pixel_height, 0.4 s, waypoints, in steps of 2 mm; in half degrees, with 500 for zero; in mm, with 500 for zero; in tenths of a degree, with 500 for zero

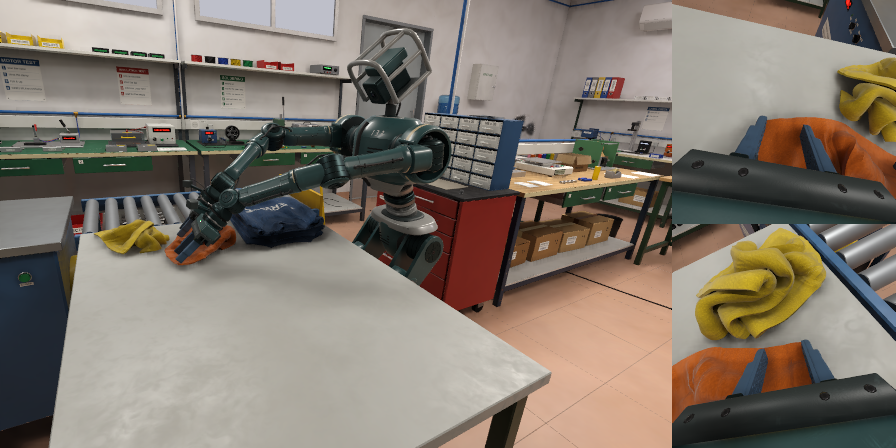R -482 450 1149, -63 77 -14, -24 -2 97, 48. L -415 448 958, -65 69 -31, -43 0 90, 47. Base. Camera 1274, 2 33 94, 100 -6 0

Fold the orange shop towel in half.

R182231409 L179255411
